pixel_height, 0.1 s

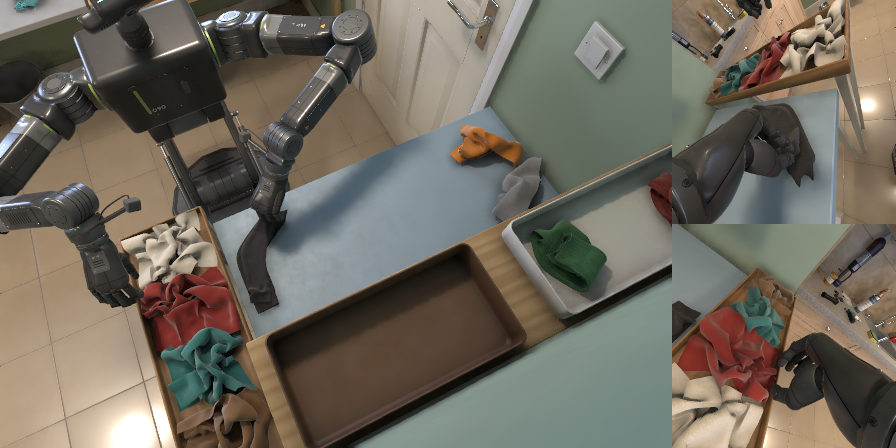R -465 881 240, 2 100 -3, 32 -3 -95, 30, tips 15 24 124, 21 69 125, 4 69 125, -12 70 122, -28 72 110. L -206 990 465, 0 100 -1, 48 0 88, 0, tips 15 -36 125, 22 -50 125, 4 -49 125, -13 -46 122, -28 -49 109. Base. Camera 1043, -3 92 40, 100 3 0

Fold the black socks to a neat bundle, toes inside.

R135284162t500500500i500500500m500500500r500500500l500500500 L268210052t504469486i497519491m501508496r500500500l500499500
